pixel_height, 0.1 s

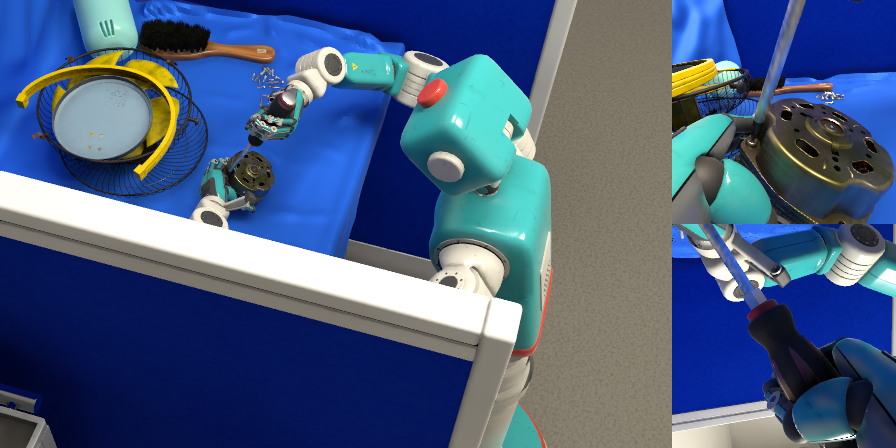R -71 1250 1074, -84 -35 -41, 29 36 -89, 0, tips 10 30 78, 14 33 80, 3 28 77, -8 31 78, -18 31 70. L -94 1418 1098, 55 62 55, 52 26 -81, 63, tips 8 19 74, 14 -71 81, 3 -71 82, -8 -72 79, -19 -66 69. Camera 1457, 4 81 58, 100 -4 0

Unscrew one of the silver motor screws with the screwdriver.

R253131203518464500501t504524484i498482488m500499499r500501500l500498499 L238181038500500500500t502500500i499508502m500503501r500500500l500500500
